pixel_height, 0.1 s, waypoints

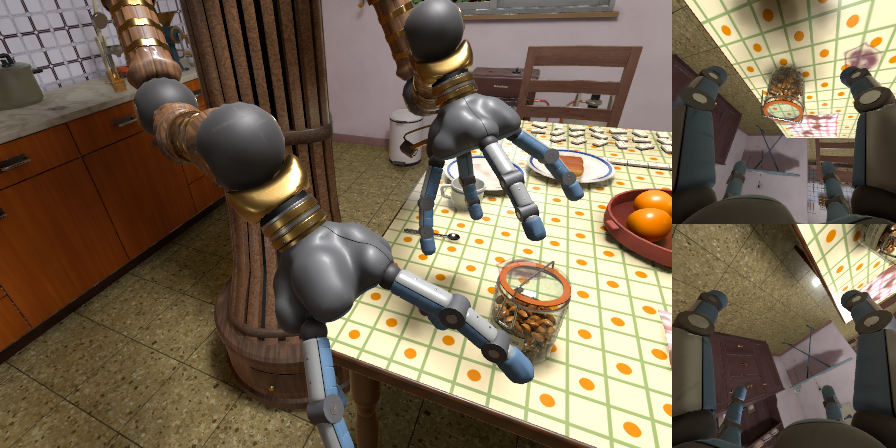R 49 345 230, 52 75 -40, 70 -65 -30, 195, tips 0 -110 179, 110 0 178, 0 110 179, -110 0 179. L 219 316 475, 31 85 -43, 2 45 89, 195, tips 0 109 179, 110 0 179, 0 -110 179, -110 0 179. Camera 517, -4 55 84, 100 7 0

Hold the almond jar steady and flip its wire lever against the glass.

done
